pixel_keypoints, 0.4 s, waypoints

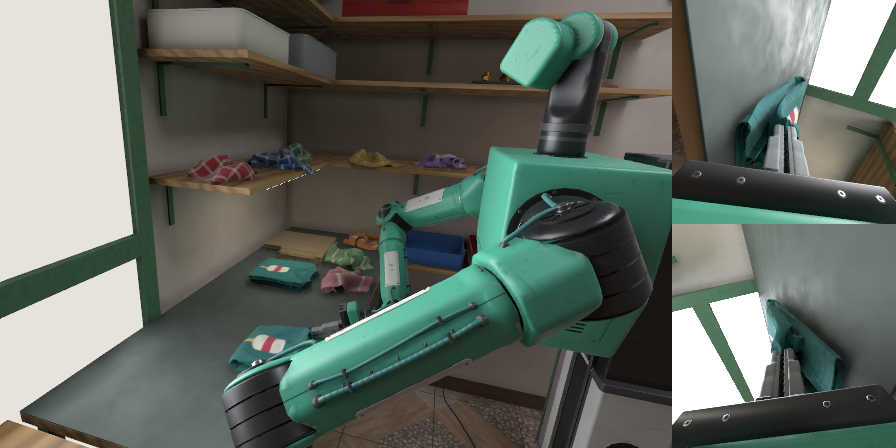R -50 281 959, -97 23 9, 25 94 23, 3. L -62 313 839, -88 15 46, -26 -95 -19, 3. Base. Camera 1387, 5 -96 -28

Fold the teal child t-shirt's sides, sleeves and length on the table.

R526648504480660503482667501 L520712502471702502475718503 B500500500
